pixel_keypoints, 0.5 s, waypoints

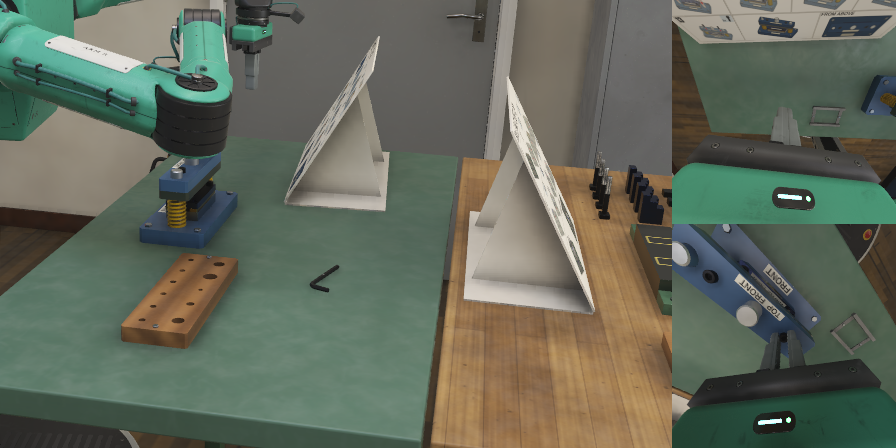R -239 -135 1708, -5 94 34, -71 -27 65, 12. L -173 -289 1973, -5 94 33, -27 31 -91, 0. Base. Camera 582, 5 -94 -34

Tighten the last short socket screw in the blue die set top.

R366286499362387500368384498 L417201500414290500417288500 B500500500
